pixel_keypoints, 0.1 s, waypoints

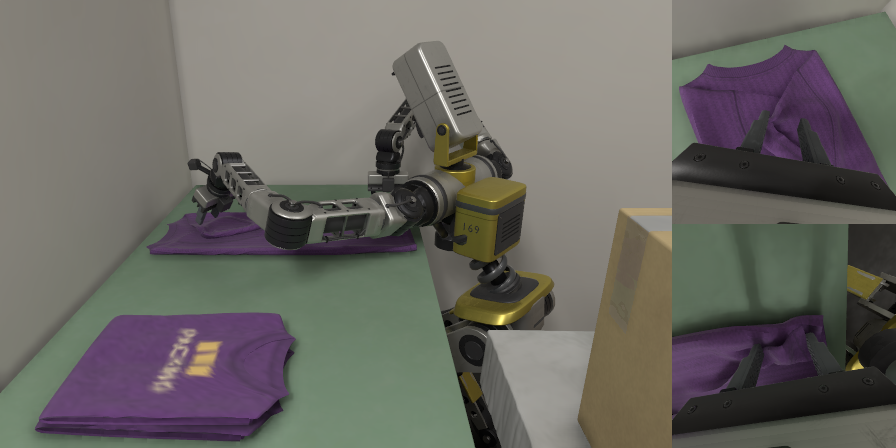R 145 -27 1491, 1 95 32, 100 1 -6, 60. L -342 -21 1398, -41 57 71, 63 -38 67, 40. Base. Camera 1371, -2 -92 -38

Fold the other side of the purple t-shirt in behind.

R552425498537487493565487493 L380433501387472506357489491 B500500500
